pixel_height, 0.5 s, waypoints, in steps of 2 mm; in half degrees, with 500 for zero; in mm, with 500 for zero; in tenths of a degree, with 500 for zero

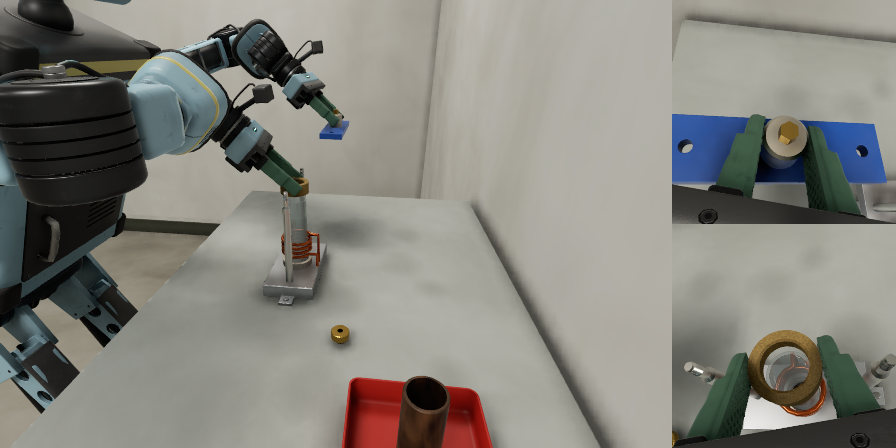R -72 214 640, 73 69 4, 5 1 -100, 49. L 0 146 897, 73 65 -22, -29 1 -96, 29. Base. Camera 1251, 0 42 91, 100 -1 0

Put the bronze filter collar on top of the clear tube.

R293184515500500500490 L334117553500500500472 B500500500
